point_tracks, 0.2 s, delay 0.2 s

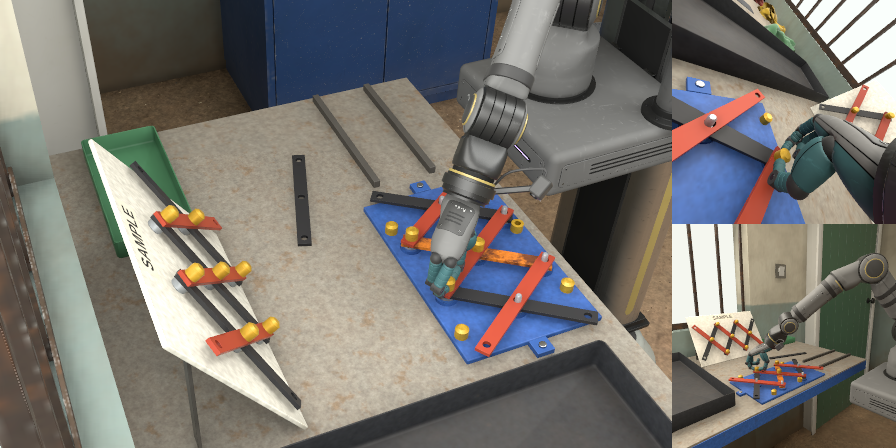R 137 80 1129, -4 78 63, -52 52 -68, 4, tips 14 27 90, 15 50 92, 6 37 57. Base. Camera 830, 2 -75 -66
0: (457.8, 211.2, 1.054)
1: (449.6, 281.6, 1.137)
2: (440.9, 292.7, 1.121)
3: (0.014, 0.027, 0.090)
4: (0.015, 0.050, 0.092)
5: (0.006, 0.037, 0.057)
base: (0.000, 0.000, 0.000)

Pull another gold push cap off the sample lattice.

0: (473.5, 197.0, 1.089)
1: (451.8, 282.1, 1.144)
2: (445.7, 287.1, 1.127)
3: (0.017, 0.045, 0.079)
4: (0.020, 0.031, 0.078)
5: (0.006, 0.037, 0.054)
